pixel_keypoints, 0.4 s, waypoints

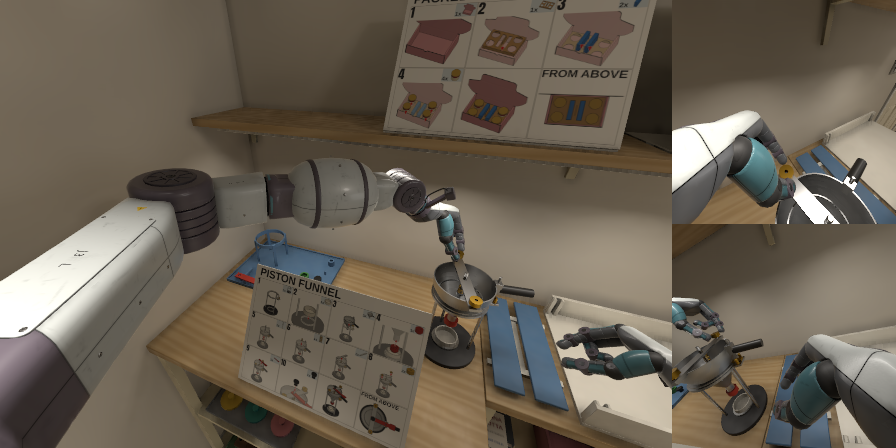R 492 271 554, -68 37 63, 46 -46 76, 10, tips 21 37 153, 23 80 154, 8 54 93. L 324 69 705, 41 89 18, -59 41 -70, 14, tips 21 -34 153, 23 -82 155, 8 -54 93. Base. Camera 696, 0 -85 -52

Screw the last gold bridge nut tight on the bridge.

R813685500733702495729680504t500500500i500500500m500500500 L603485465619542498618534496t499500500i500500500m500500501 B500500500
